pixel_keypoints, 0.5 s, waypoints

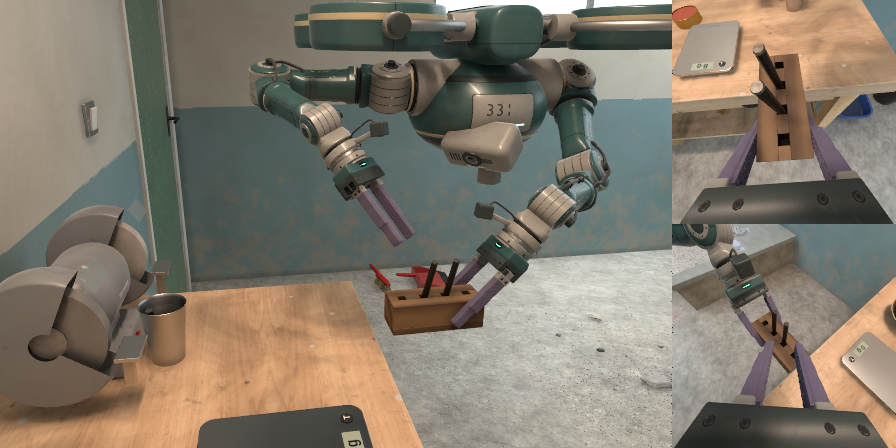R 105 17 835, 57 81 -15, -58 27 -77, 30. L 191 140 855, -67 73 13, -16 -32 93, 60. Camera 497, 0 -94 -33

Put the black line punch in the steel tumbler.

R545463477597545476583562475 L665546499606610494622640505
